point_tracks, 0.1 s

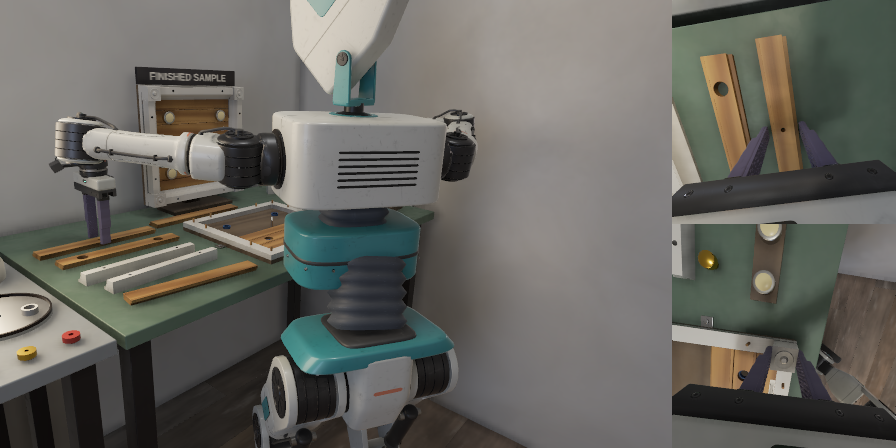R 35 -18 1483, -6 95 31, 79 23 -57, 41. L -629 31 1283, -6 95 30, -78 -23 58, 56. Base. Camera 476, 6 -95 -30
0: (348.8, 179.0, 1.446)
1: (338.4, 215.0, 1.500)
2: (354.4, 219.6, 1.465)
10: (94.2, 190.9, 1.247)
11: (91.2, 231.4, 1.305)
12: (105.5, 238.4, 1.261)
base: (0.000, 0.000, 0.000)

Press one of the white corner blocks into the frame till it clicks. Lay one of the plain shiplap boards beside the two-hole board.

0: (348.8, 179.4, 1.446)
1: (336.9, 214.9, 1.504)
2: (356.0, 220.3, 1.462)
10: (94.3, 191.1, 1.247)
11: (93.4, 232.6, 1.298)
12: (103.2, 237.4, 1.269)
